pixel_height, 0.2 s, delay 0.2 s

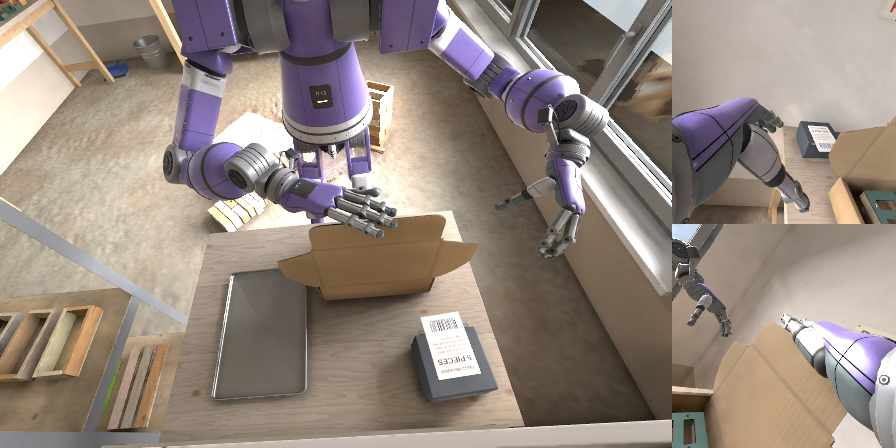R -9 440 292, 55 75 -36, 63 -66 -41, 30, tips 56 104 74, 27 143 97, 5 154 101, -17 145 97. L 300 500 321, -65 71 -27, -30 9 95, 96, tips 15 12 123, 21 -106 124, 4 -106 125, -13 -107 122. Base. Camera 690, -9 81 58, 99 10 0

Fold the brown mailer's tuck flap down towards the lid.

R355226230500500500499t501500500i500500500m500499500r500500499 L520226191 B500500500
